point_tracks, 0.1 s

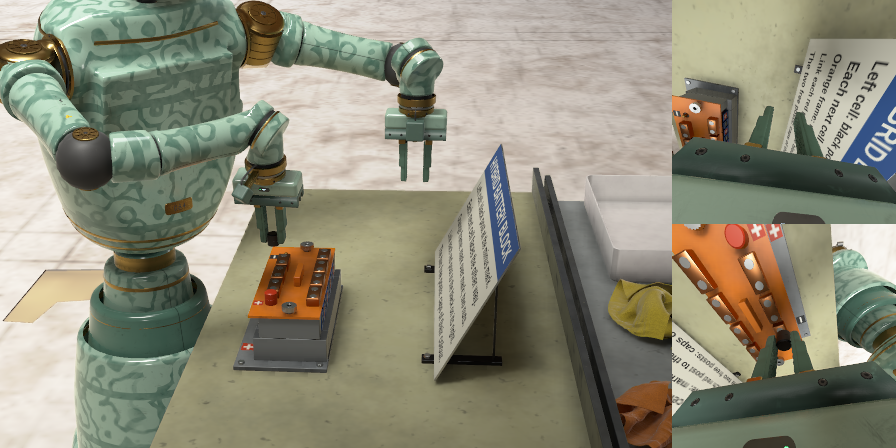R -109 19 1829, 5 84 55, -98 -7 19, 19. L 147 -93 1957, 1 92 38, 99 4 -11, 30. Base. Camera 875, -2 -93 -38
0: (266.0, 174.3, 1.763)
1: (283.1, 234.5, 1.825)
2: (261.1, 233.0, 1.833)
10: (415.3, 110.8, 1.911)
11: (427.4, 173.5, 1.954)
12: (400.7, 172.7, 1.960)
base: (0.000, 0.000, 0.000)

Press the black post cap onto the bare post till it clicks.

0: (276.6, 172.6, 1.816)
1: (287.0, 230.3, 1.882)
2: (275.8, 230.0, 1.884)
